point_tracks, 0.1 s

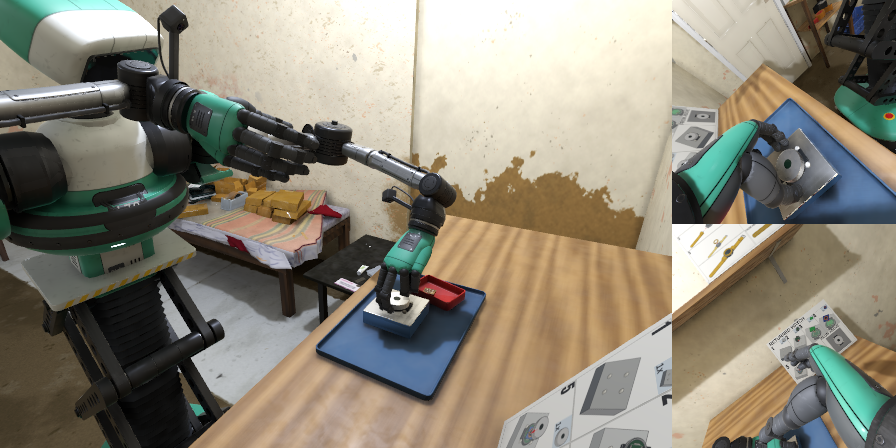R -54 -116 538, 88 17 44, 34 42 -84, 96, tips 15 -12 123, 21 106 124, 4 106 125, -13 107 122, -28 104 102. L 121 143 798, 3 92 39, 67 -31 68, 59, tips 16 -10 125, 24 -84 126, 6 -84 125, -10 -41 62, -21 -39 56. Base. Camera 502, -3 -92 -39
0: (201.8, 109.4, 0.485)
1: (284.4, 126.3, 0.587)
2: (306.8, 146.9, 0.489)
3: (0.015, -0.012, 0.123)
4: (0.021, 0.106, 0.124)
5: (0.004, 0.106, 0.125)
6: (-0.013, 0.107, 0.122)
7: (-0.028, 0.104, 0.102)
10: (398.6, 240.8, 0.751)
11: (407.4, 287.4, 0.825)
12: (384.8, 304.6, 0.771)
13: (0.016, -0.010, 0.125)
14: (0.024, -0.084, 0.126)
15: (0.006, -0.084, 0.125)
16: (-0.010, -0.041, 0.062)
17: (-0.021, -0.039, 0.056)
base: (0.000, 0.000, 0.000)

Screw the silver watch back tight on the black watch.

10: (398.8, 239.5, 0.750)
11: (407.6, 286.3, 0.824)
12: (384.9, 303.5, 0.770)
13: (0.015, -0.010, 0.125)
15: (0.007, -0.084, 0.125)
16: (-0.010, -0.041, 0.063)
17: (-0.021, -0.040, 0.058)
